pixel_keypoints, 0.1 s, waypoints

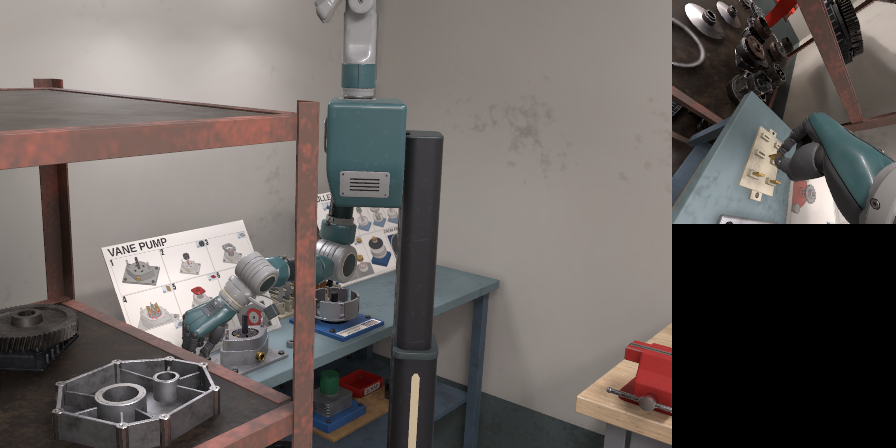R -295 285 1558, -30 86 41, -75 5 -66, 0, tips 15 40 124, 16 53 125, 7 44 65, -10 41 58, -21 40 53. Base. Camera 706, 3 -97 -23

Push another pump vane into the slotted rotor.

R384598513377668512369669513t501510496i501490496m500500498r500500499l500500499 B500500500
